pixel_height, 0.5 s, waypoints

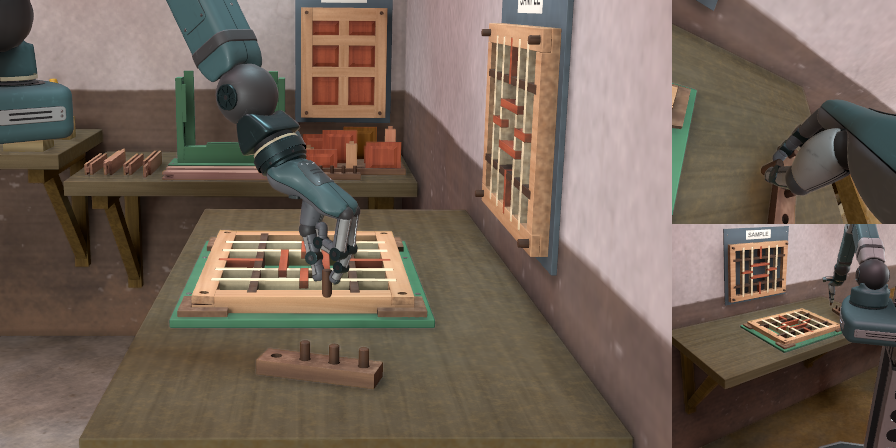R -8 312 1101, -1 100 -2, 82 -1 -58, 0, tips 15 35 125, 17 57 125, 7 44 64. Base. Camera 413, 0 22 97, 100 -1 0

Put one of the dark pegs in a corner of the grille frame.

R393256092500477501499t501508498i501492497m500501499
